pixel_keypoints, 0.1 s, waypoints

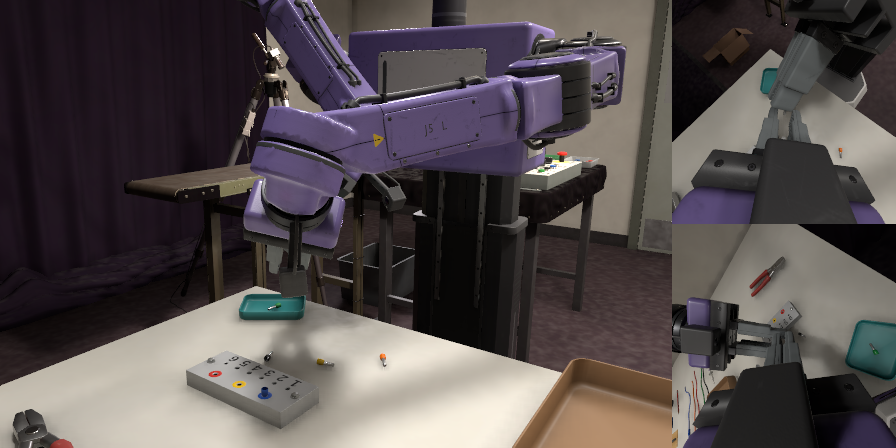R -56 17 689, -46 74 -49, -43 30 85, 5. L -56 44 668, -13 51 85, 97 22 2, 18. Camera 1113, 0 -97 -24

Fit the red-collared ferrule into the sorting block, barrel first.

R497411499455510502449516497 L457475479467562482434553482
